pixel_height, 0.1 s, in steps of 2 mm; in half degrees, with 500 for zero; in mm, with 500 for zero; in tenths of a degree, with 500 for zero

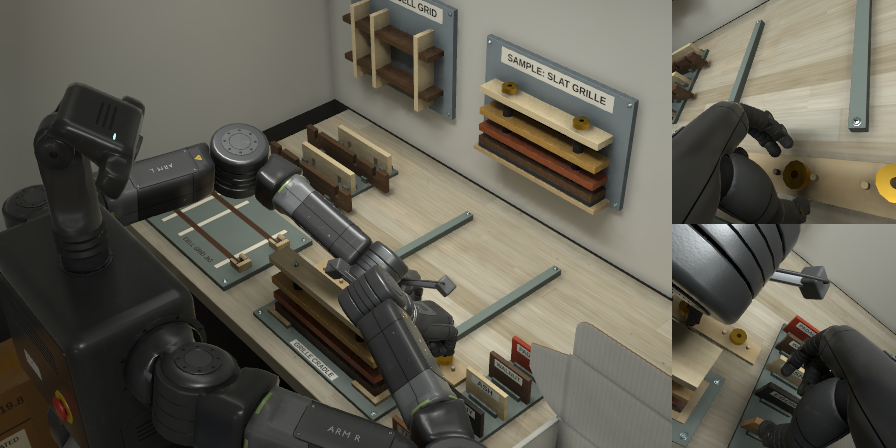R 65 1058 1053, -4 100 4, 79 0 62, 32, tips 15 15 124, 15 79 125, 6 43 74, -10 40 66, -21 39 59. L 55 1160 1240, 0 100 0, -29 0 -96, 50, tips 15 -15 125, 24 -80 126, 6 -79 125, -10 -40 66, -21 -39 59. Base. Camera 2040, -3 61 80, 100 6 0

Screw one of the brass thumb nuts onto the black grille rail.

R418356490500500500499t500500500i499500500m500500500r500500500l500500500 L405325434500500500494t500497500i500503500m500503500r500500500l501500499 B500500500
